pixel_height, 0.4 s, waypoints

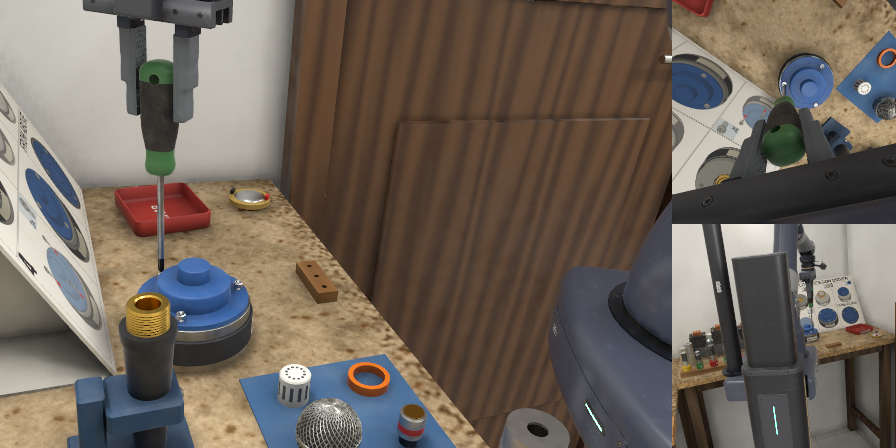R -136 166 567, 1 100 0, 97 -1 -22, 33. Camera 392, 5 42 90, 99 -11 0

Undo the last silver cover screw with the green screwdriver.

R161106223501581500491
